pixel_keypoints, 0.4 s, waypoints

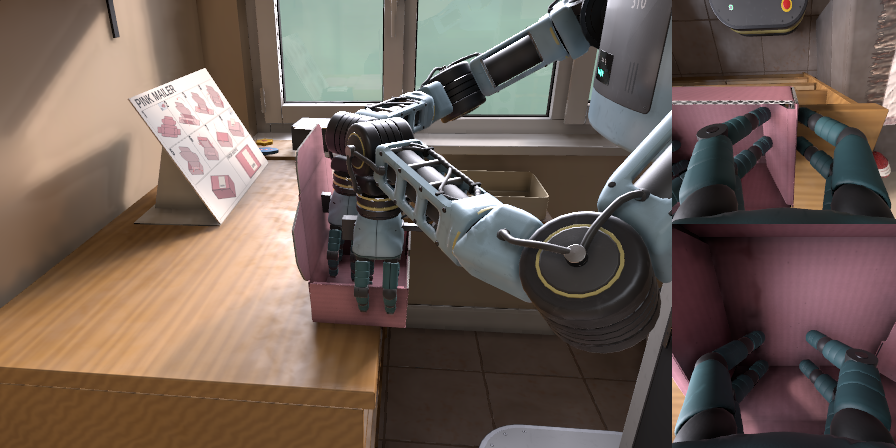R 18 66 874, -4 91 42, -14 41 -90, 42, tips 19 -27 131, 19 31 132, -19 26 131, -19 -26 131. L 60 104 731, 3 91 42, -16 42 -89, 24, tips 19 19 130, 19 -21 130, -19 -21 130, -19 19 129. Base. Camera 1181, -3 -91 -41

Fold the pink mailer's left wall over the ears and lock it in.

R516460500512544503507571498t500500499i500498499m500496499r500504499 L542494500541614513541601488t500493499i500510497m500509498r500490498 B500500500
